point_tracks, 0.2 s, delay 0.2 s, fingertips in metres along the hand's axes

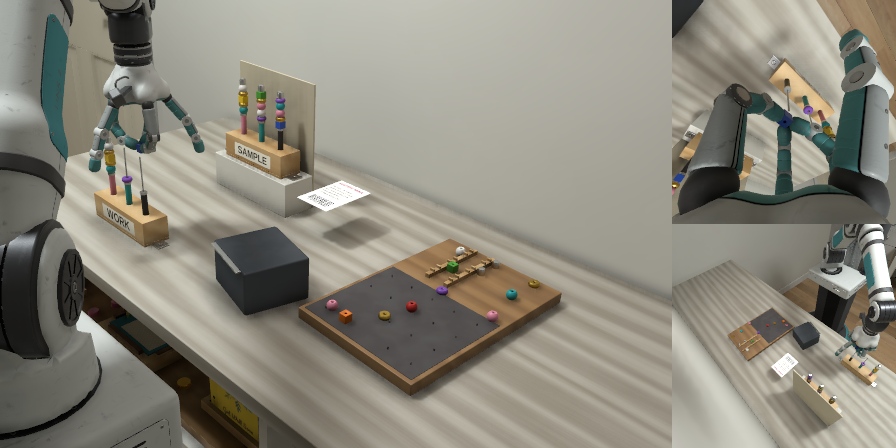R -328 -125 1216, -2 90 43, -55 -37 75, 12, tips 0 -14 132, 90 -29 145, 9 12 132, -8 11 132, -89 -29 145. Base. Camera 622, 3 -89 -46
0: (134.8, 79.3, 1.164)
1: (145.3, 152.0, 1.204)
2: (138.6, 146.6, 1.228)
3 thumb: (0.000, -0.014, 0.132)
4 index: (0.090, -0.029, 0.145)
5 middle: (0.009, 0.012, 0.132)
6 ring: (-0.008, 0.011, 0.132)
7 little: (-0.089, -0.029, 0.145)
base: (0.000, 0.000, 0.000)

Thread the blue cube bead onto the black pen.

0: (132.4, 84.3, 1.170)
1: (141.6, 155.5, 1.213)
2: (137.5, 152.1, 1.228)
3 thumb: (0.000, -0.010, 0.129)
4 index: (0.089, -0.029, 0.145)
5 middle: (0.005, 0.006, 0.127)
6 ring: (-0.005, 0.008, 0.129)
7 little: (-0.090, -0.029, 0.145)
